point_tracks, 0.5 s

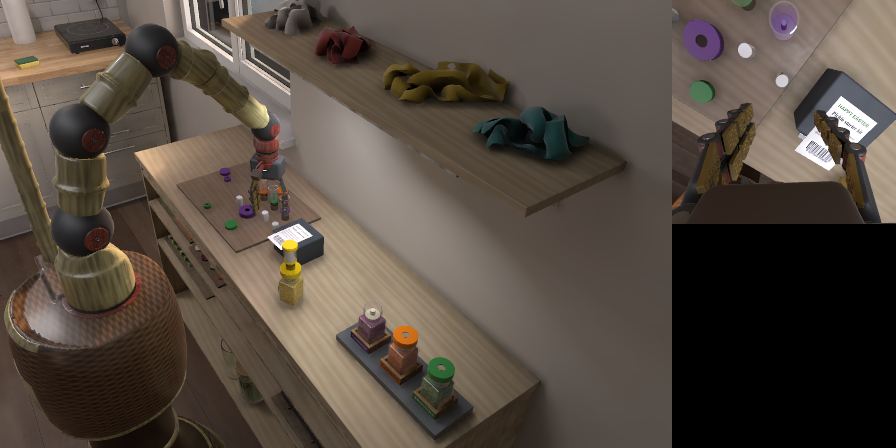R -201 -48 1698, -2 80 60, 97 17 -20, 76. Base. Camera 1112, 2 -80 -60
0: (267.4, 173.8, 1.626)
1: (254.7, 204.7, 1.707)
2: (284.3, 210.0, 1.688)
base: (0.000, 0.000, 0.000)

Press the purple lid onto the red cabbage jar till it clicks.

0: (250.2, 165.4, 1.718)
1: (238.3, 195.7, 1.796)
2: (267.1, 199.1, 1.785)
